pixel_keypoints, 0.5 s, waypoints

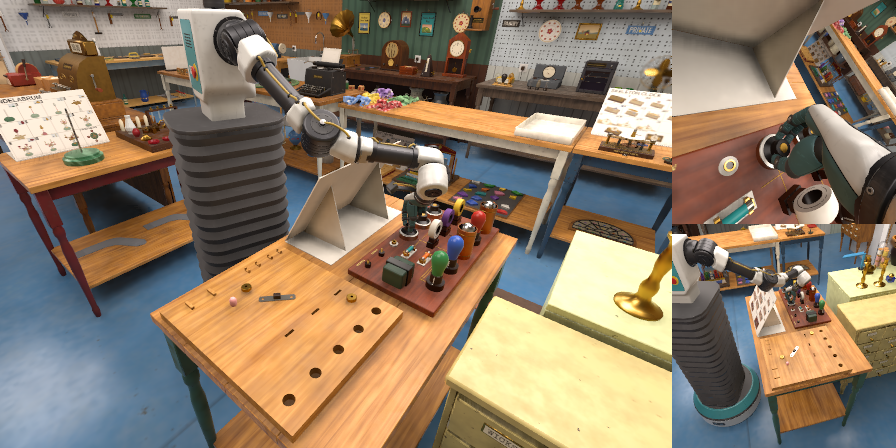R 231 3 1082, -2 86 51, -3 -51 86, 23, tips 15 26 125, 24 62 125, 6 65 125, -10 43 56, -22 41 51. Base. Camera 597, 1 -86 -51

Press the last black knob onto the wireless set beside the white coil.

R577449501572504507570497495t500514496i498496499m500493497r500500500l500500500 B500500500
